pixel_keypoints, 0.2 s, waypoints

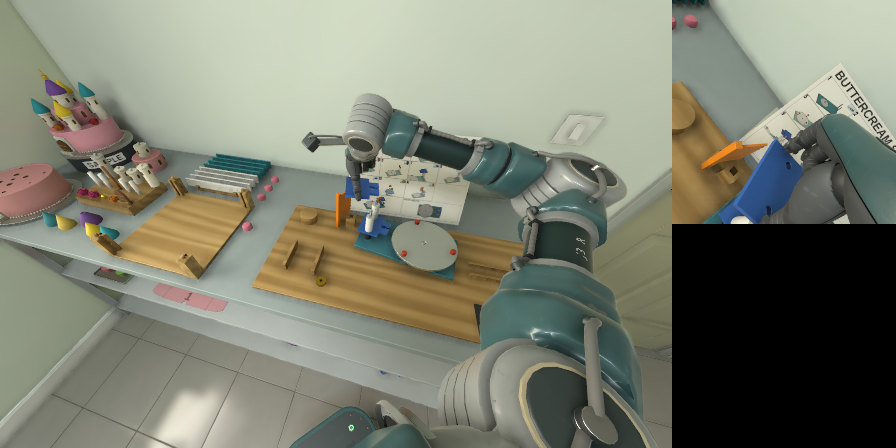R 52 -107 588, 10 68 73, -5 -73 69, 56, tips 15 -3 126, 15 92 127, 6 45 63, -10 43 56, -22 42 51. Base. Head -29 46. Camera 561, 0 -69 -72

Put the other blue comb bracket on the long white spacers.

R538395569534464566538445543t501520502i501486501r500500500l501500500 B500500500 E501500
